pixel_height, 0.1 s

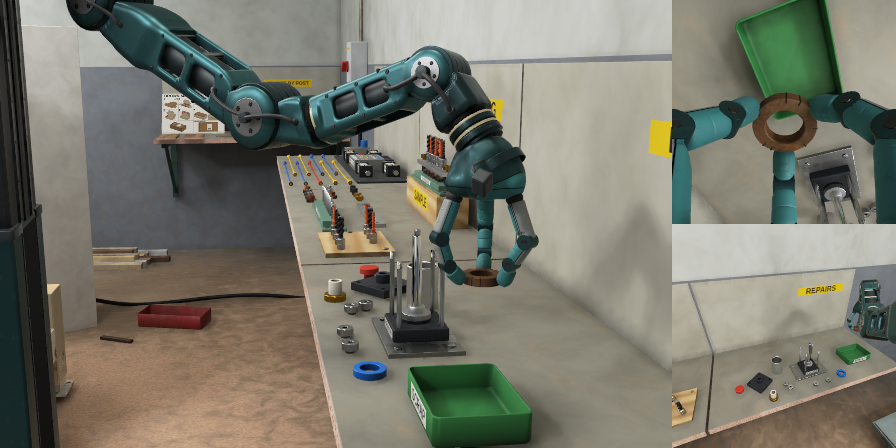R 176 241 918, 0 100 0, -73 0 68, 43, tips 0 -29 152, 26 15 152, -26 15 152. Base. Camera 433, 0 20 98, 100 1 0

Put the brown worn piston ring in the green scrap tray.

R481285172500500500485t500510497i487490495m512494496 B500500500
